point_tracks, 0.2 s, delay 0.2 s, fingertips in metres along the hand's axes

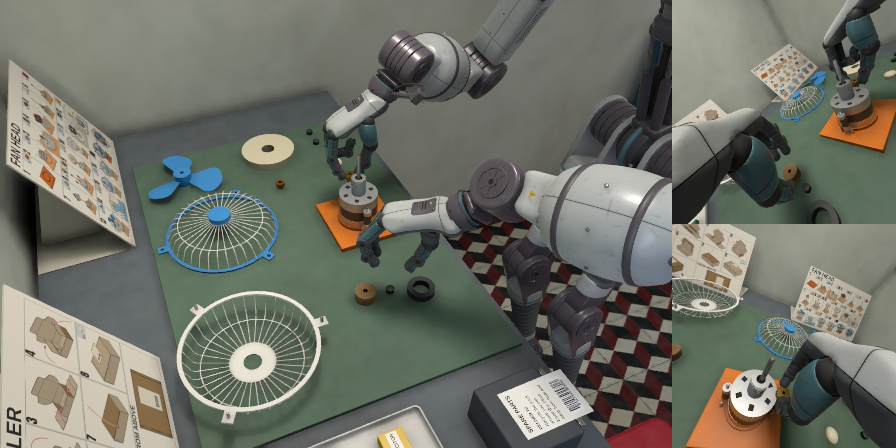R 29 -111 1199, 2 82 57, -99 10 -10, 5, tips 18 39 152, 24 75 154, 9 54 87. L 103 61 1023, -19 69 70, 97 25 1, 44, tips 21 -26 153, 34 -90 154, 9 -90 154. Base. Camera 844, -2 -73 -68
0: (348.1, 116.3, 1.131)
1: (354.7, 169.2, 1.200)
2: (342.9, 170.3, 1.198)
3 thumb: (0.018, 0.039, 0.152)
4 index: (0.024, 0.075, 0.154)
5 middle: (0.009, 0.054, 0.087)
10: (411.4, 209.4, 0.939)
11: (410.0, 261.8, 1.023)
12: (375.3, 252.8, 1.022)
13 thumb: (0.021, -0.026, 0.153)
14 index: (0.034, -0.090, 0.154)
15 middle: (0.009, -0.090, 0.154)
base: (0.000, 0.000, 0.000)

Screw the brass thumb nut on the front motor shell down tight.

0: (349.4, 116.5, 1.129)
1: (354.9, 170.2, 1.196)
2: (343.0, 168.6, 1.202)
3 thumb: (0.019, 0.038, 0.152)
4 index: (0.024, 0.076, 0.154)
5 middle: (0.009, 0.054, 0.089)
10: (410.9, 209.4, 0.939)
11: (409.7, 261.8, 1.023)
12: (375.0, 252.9, 1.023)
